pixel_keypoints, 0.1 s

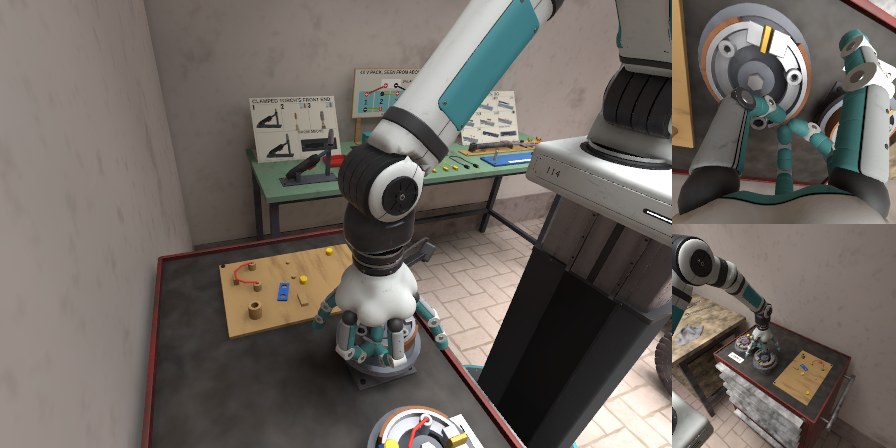R 55 173 493, 4 86 51, -24 50 -83, 7, tips 0 -10 133, 89 -29 145, 7 10 133, -6 10 132, -91 -29 145. Base. Camera 476, 5 -85 -52

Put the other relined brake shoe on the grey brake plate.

R539587507538677500536694512t500508494i501499500m496491493r505493494l500500500 B500500500
